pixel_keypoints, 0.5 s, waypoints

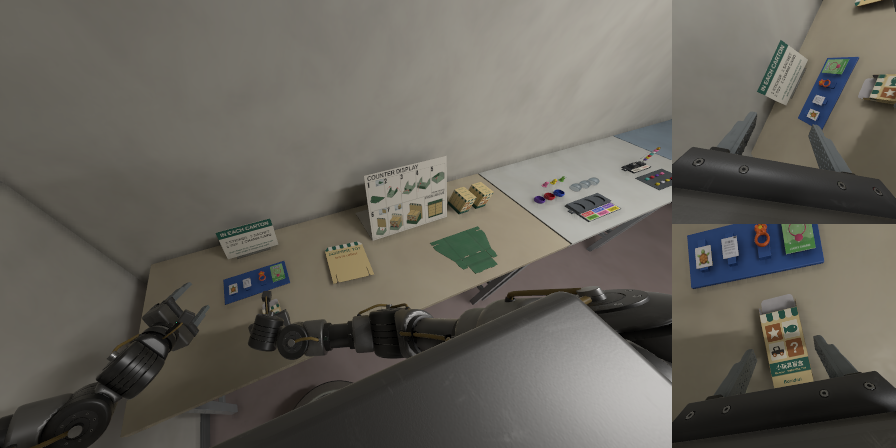R -212 325 753, -19 28 94, 91 -32 27, 80. L -389 206 618, -3 -32 95, 41 86 31, 73. Base. Camera 1634, 0 -66 -75

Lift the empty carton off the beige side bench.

R434648555423649547451631546 L329660500369628500349590500
